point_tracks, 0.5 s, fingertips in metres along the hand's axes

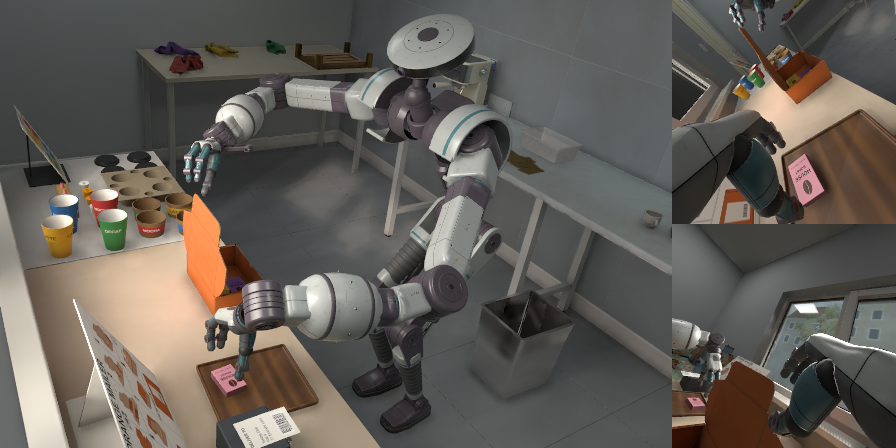R -380 -116 1694, -10 91 -40, -15 -42 -90, 60, tips 21 18 153, 30 98 154, 6 99 155. L -243 301 1366, -24 88 40, 57 46 -68, 90, tips 21 -3 153, 30 -113 155, 6 -112 155. Base. Camera 1784, 11 -87 -48
0: (207.6, 145.1, 1.743)
1: (204.4, 188.3, 1.730)
2: (194.5, 174.7, 1.658)
3 thumb: (0.021, 0.018, 0.153)
4 index: (0.030, 0.098, 0.154)
5 middle: (0.006, 0.099, 0.155)
10: (236.6, 312.3, 1.318)
11: (238.6, 371.2, 1.329)
12: (216.9, 341.6, 1.403)
13 thumb: (0.021, -0.003, 0.153)
14 index: (0.030, -0.113, 0.155)
15 middle: (0.006, -0.112, 0.155)
base: (0.000, 0.000, 0.000)

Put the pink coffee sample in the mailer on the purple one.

4 index: (0.029, 0.099, 0.154)
5 middle: (0.005, 0.098, 0.155)
10: (236.4, 318.9, 1.329)
11: (238.7, 377.3, 1.340)
12: (216.5, 348.0, 1.413)
14 index: (0.030, -0.114, 0.154)
15 middle: (0.006, -0.113, 0.155)
